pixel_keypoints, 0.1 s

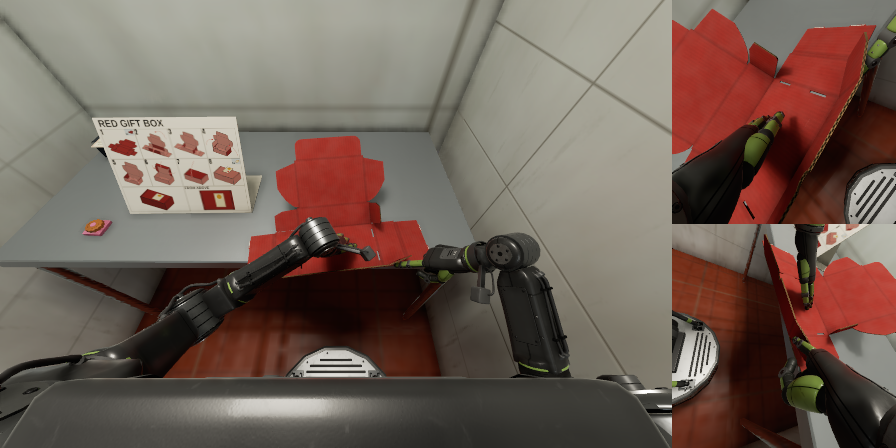R 260 152 601, 13 67 73, -80 -37 48, 0, tips 33 80 84, 35 144 96, 5 40 64, -10 38 59, -21 38 54. L -5 121 645, -9 78 62, -29 58 -76, 30, tips 55 -104 74, 26 -142 98, 4 -157 97, -18 -143 99, -40 -124 84. Base. Head 0 54. Camera 1407, 0 -59 -80

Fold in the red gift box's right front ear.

R592526536590567534582563532t500500500i489495506m500499500r500500500l500500500 L501520522495575514498562500t501501500i501499499m504529525r499501501l500500500 B500500500
